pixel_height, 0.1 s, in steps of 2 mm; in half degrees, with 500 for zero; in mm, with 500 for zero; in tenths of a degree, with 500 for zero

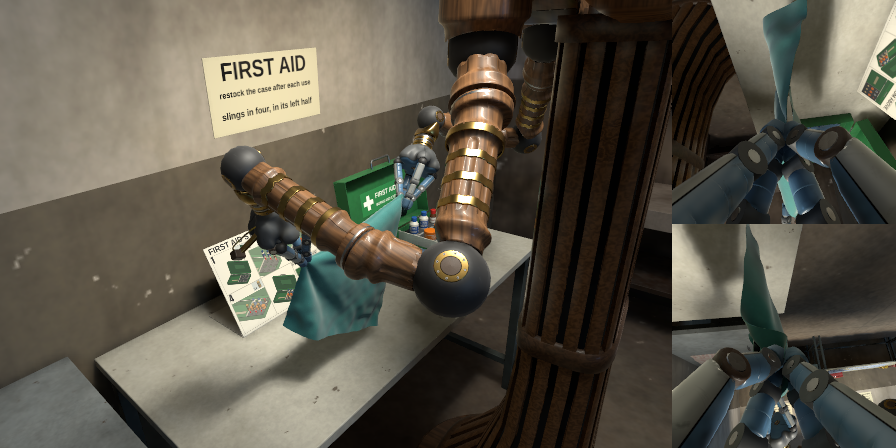R 175 470 1225, -35 70 -62, 21 -59 -78, 2, tips 0 -10 180, 8 3 183, -1 12 184, -11 -2 184. L -103 472 920, 27 87 42, -96 26 9, 0, tips 0 9 181, 10 0 184, 1 -10 184, -9 0 183. Base. Camera 1678, -2 40 92, 100 5 0

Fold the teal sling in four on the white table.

R409207596496501496498t500527482i457497471m501455468r545502469 L305262596499500499500t500471480i455500469m500545469r545500469 B500500500
